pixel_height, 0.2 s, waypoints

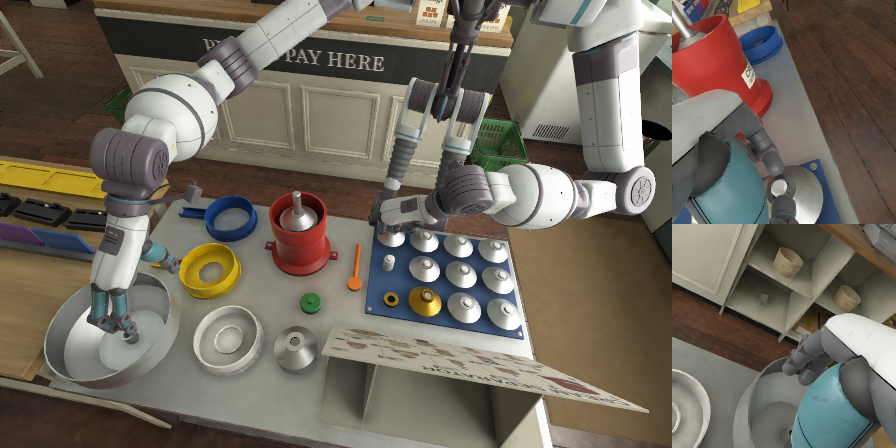R -326 555 284, 0 100 0, -34 0 -94, 107, tips 21 -6 153, 30 121 154, 6 121 155. L 169 676 543, 0 98 17, 100 0 -4, 12, tips 24 -35 133, 26 -80 135, 8 -54 85. Camera 712, 2 77 64, 100 -3 0

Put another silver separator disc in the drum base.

R149294157500500500499t500500500i500500500m500500500 L391230038500500500488t501495499i501506498m500500497
